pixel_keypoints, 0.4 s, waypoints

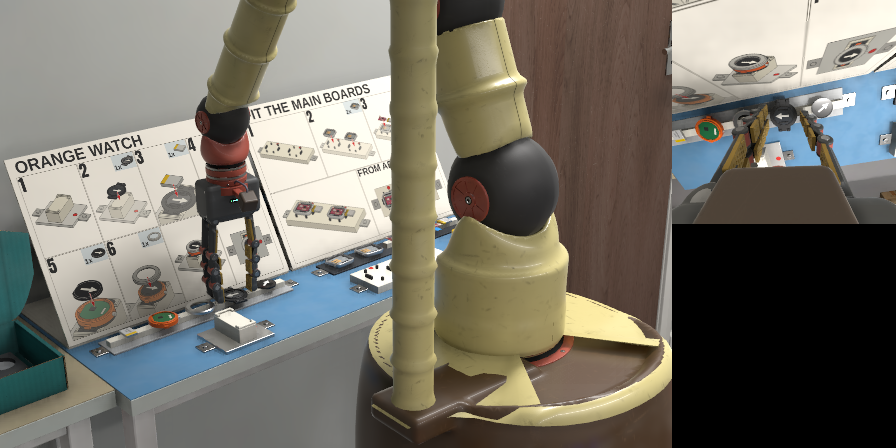R -167 95 1667, 2 93 36, 85 -20 48, 52. Camera 721, -2 -93 -36

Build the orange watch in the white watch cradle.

R394488501377598501417583502
